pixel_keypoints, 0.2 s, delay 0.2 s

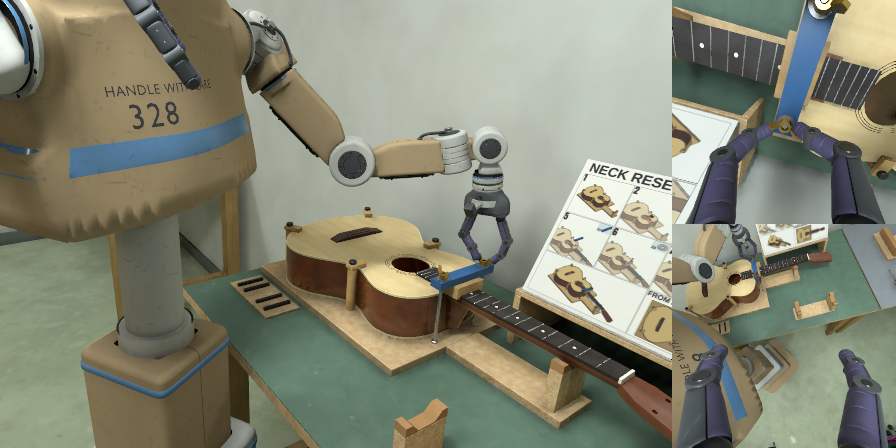R -151 -162 488, 44 69 57, 34 46 -82, 126, tips 0 -74 146, 0 74 147. L 314 67 1064, 6 94 34, -79 -16 59, 22, tips 0 18 146, 0 -20 147. Base. Camera 612, 4 -94 -35

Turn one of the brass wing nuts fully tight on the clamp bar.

R257102500339231500352274501 L649465500643543499650548501t500486495i500519492
